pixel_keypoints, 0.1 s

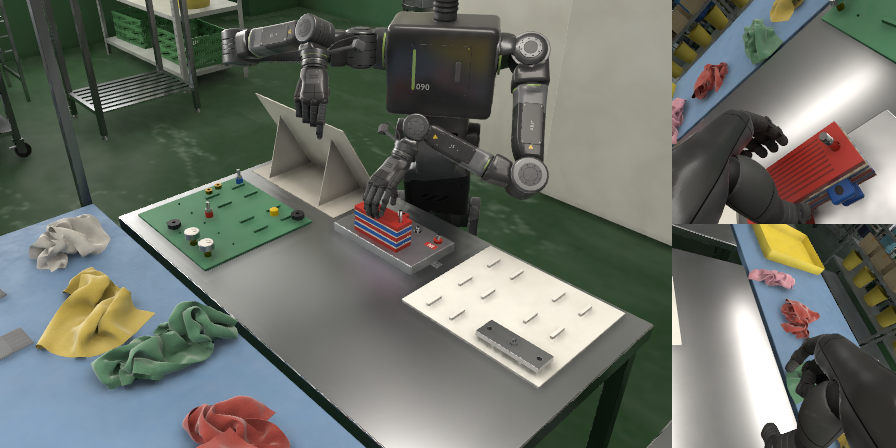R -35 -220 1477, 2 85 52, -6 52 -85, 41, tips 15 8 118, 15 85 119, 7 44 74, -10 40 66, -22 39 59. L 121 -47 1685, 2 86 51, 76 -35 56, 69, tips 15 -5 124, 21 -88 126, 4 -89 126, -12 -88 122, -27 -90 109. Base. Camera 968, -2 -85 -52

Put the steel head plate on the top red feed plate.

R482282500485351498483364502t500500500i500500500m500500500r500500500l501500500 L545385483556441482533455485t500499500i500500500m500500500r500500500l500500500 B500500500
